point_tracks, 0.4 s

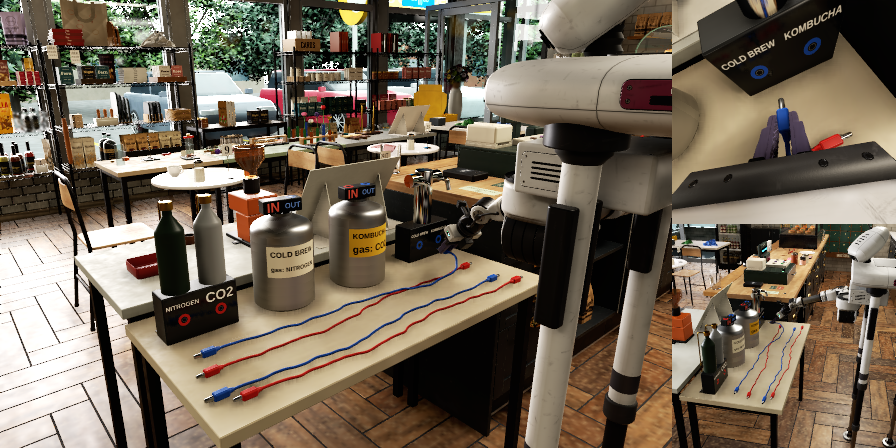R 349 80 1610, -34 53 78, 89 -9 45, 16. Base. Camera 614, -1 -96 -29
0: (464.3, 228.5, 1.517)
1: (439.7, 248.6, 1.602)
2: (448.6, 247.4, 1.618)
base: (0.000, 0.000, 0.000)

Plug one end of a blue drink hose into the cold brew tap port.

0: (460.3, 231.9, 1.535)
1: (433.4, 248.6, 1.619)
2: (437.4, 247.3, 1.631)
